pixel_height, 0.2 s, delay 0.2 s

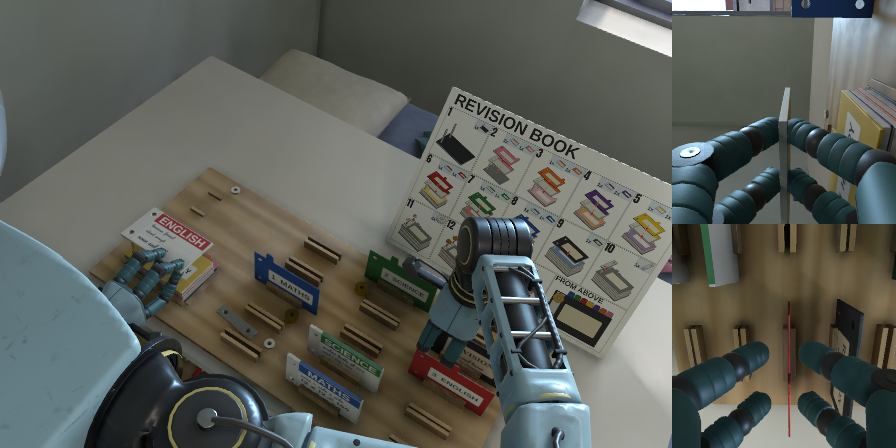R 222 760 429, -3 100 -1, 54 3 84, 17, tips 19 -16 131, 19 17 131, -19 17 131, -19 -16 131. L -187 806 572, 53 0 85, 0 100 0, 0, tips 18 7 129, 19 -7 131, -19 -7 131, -19 8 130. Base. Camera 897, 7 77 64, 100 -9 0

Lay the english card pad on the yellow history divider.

R448353118501499496501t500499500i500500500m500500500r500500500 L167263091t500480488i500534475m500534475r500466476 B500500500
